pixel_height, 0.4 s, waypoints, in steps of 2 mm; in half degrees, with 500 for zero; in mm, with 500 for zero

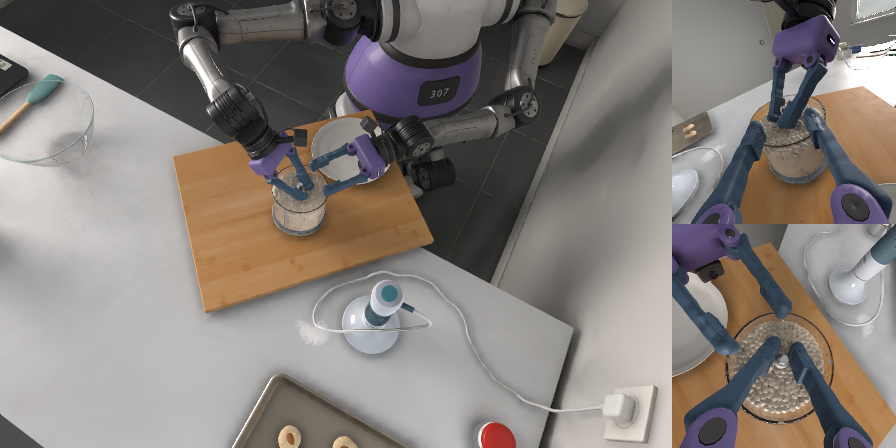R -33 718 424, 57 77 -29, -44 0 -90, 11. L 8 706 449, -90 12 -42, -42 0 91, 50. Camera 1694, 4 90 43, 100 -5 0

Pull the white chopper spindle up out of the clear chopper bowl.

R302188488500500500489 L323178491501500499501
